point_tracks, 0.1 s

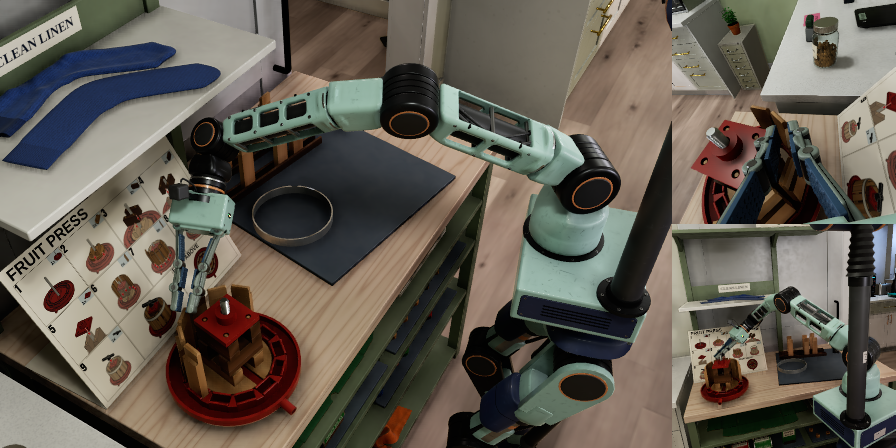R -251 127 1237, -15 97 -19, -98 -13 11, 14. Base. Camera 1108, 0 -73 -68
0: (197.8, 229.3, 1.260)
1: (194.2, 300.8, 1.235)
2: (174.6, 297.9, 1.239)
base: (0.000, 0.000, 0.000)

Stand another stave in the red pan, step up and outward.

0: (217.3, 216.3, 1.273)
1: (211.1, 286.7, 1.251)
2: (191.6, 282.8, 1.252)
